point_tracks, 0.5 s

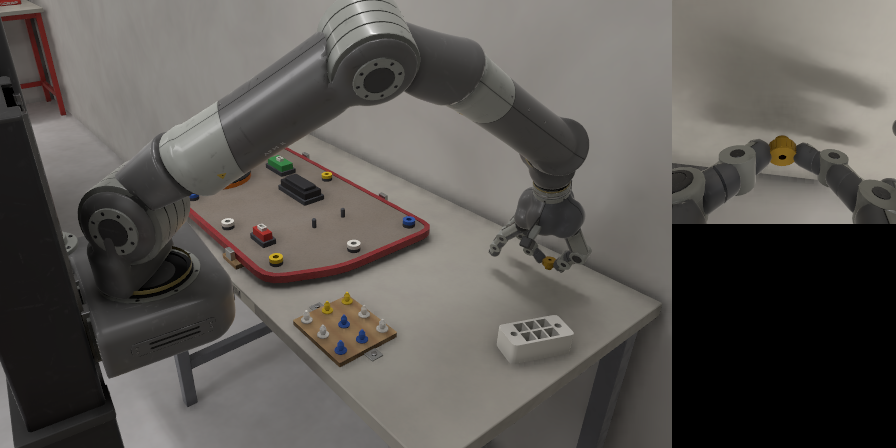R 405 64 1096, 24 67 70, -73 -35 58, 17, tips 0 -23 175, 30 98 175, 0 18 178, -30 99 175. Base. Camera 1516, -2 -87 -48
0: (549.5, 213.4, 1.011)
1: (557.5, 260.3, 1.085)
2: (539.0, 252.9, 1.106)
3: (0.000, -0.023, 0.175)
4: (0.030, 0.098, 0.175)
5: (0.000, 0.018, 0.178)
6: (-0.030, 0.099, 0.175)
base: (0.000, 0.000, 0.000)

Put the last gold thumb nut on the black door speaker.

0: (477.3, 197.9, 1.053)
1: (485.8, 243.0, 1.130)
2: (475.7, 238.8, 1.144)
3: (0.000, -0.005, 0.168)
4: (0.030, 0.095, 0.176)
5: (0.000, -0.010, 0.164)
6: (-0.030, 0.096, 0.176)
